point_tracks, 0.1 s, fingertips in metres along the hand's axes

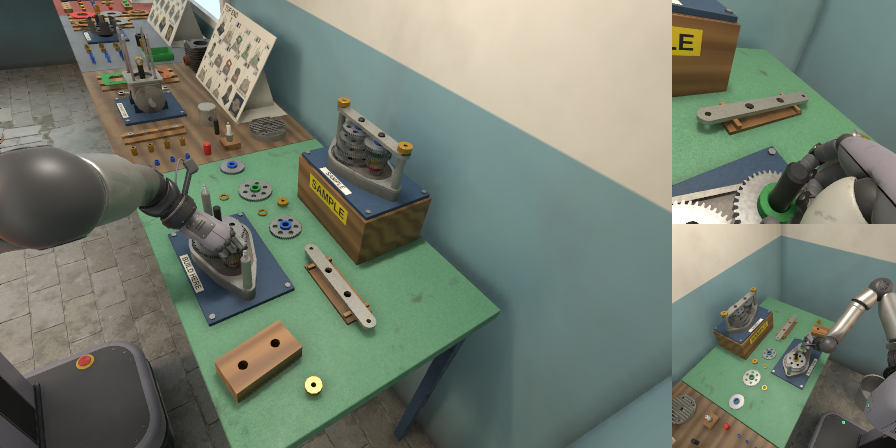R -206 42 749, 12 43 90, 85 43 -32, 15, tips 14 20 90, 14 58 91, 5 37 61, -9 34 54. Base. Camera 636, 10 -74 -67
0: (204.4, 217.7, 0.642)
1: (224.1, 240.5, 0.755)
2: (237.4, 248.4, 0.743)
3 thumb: (0.014, 0.020, 0.090)
4 index: (0.014, 0.058, 0.091)
5 middle: (0.005, 0.037, 0.061)
6 ring: (-0.009, 0.034, 0.054)
base: (0.000, 0.000, 0.000)

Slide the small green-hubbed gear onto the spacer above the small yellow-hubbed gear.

0: (202.5, 201.9, 0.619)
1: (222.9, 227.7, 0.732)
2: (237.1, 235.8, 0.721)
3 thumb: (0.014, 0.018, 0.090)
4 index: (0.014, 0.059, 0.091)
5 middle: (0.005, 0.037, 0.059)
6 ring: (-0.009, 0.035, 0.053)
